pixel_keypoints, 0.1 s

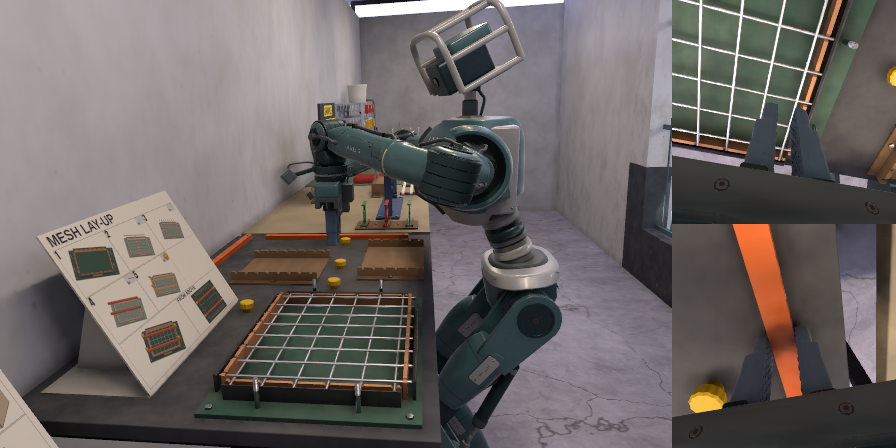R 4 35 1780, 5 97 22, 16 -23 96, 20. L -6 30 1101, 4 97 22, 15 -23 96, 13. Base. Camera 436, -5 -97 -22

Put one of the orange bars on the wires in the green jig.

R498459499499513505500511494 L494434500 B500500500
